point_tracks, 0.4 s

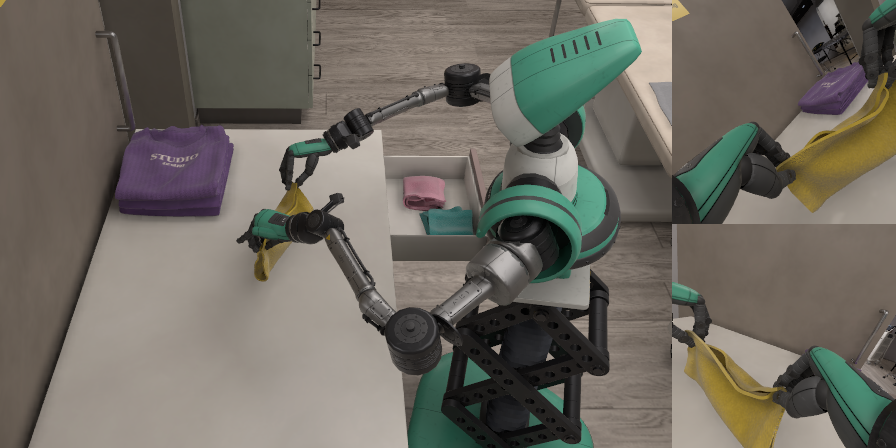R -111 -96 1846, -37 89 27, -92 -31 -23, 0, tips 16 38 125, 22 52 126, 3 49 126, -12 46 122, -28 48 109. L -165 40 1698, -33 55 77, 81 58 -6, 0, tips 16 -35 124, 22 -48 125, 4 -49 126, -12 -47 122, -28 -87 110. Base. Camera 2139, 1 -74 -67
0: (307.4, 139.0, 1.813)
1: (293.7, 185.3, 1.848)
2: (286.1, 182.7, 1.843)
3: (0.016, 0.038, 0.125)
4: (0.022, 0.052, 0.126)
5: (0.003, 0.049, 0.126)
6: (-0.012, 0.046, 0.122)
7: (-0.028, 0.048, 0.109)
10: (276.7, 210.8, 1.606)
11: (265.6, 243.3, 1.698)
12: (258.5, 238.1, 1.699)
13: (0.016, -0.035, 0.124)
14: (0.022, -0.048, 0.125)
15: (0.004, -0.049, 0.126)
16: (-0.012, -0.047, 0.122)
17: (-0.028, -0.087, 0.110)
base: (0.000, 0.000, 0.000)

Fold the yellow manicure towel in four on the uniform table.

0: (307.5, 140.3, 1.816)
1: (293.8, 186.5, 1.851)
2: (286.2, 183.8, 1.846)
3: (0.021, 0.081, 0.100)
4: (0.018, 0.026, 0.114)
5: (0.005, 0.036, 0.119)
10: (276.0, 210.0, 1.607)
11: (264.8, 243.0, 1.697)
12: (257.8, 237.7, 1.699)
13: (0.021, -0.075, 0.102)
14: (0.018, -0.026, 0.113)
15: (0.005, -0.035, 0.118)
17: (-0.027, -0.088, 0.109)
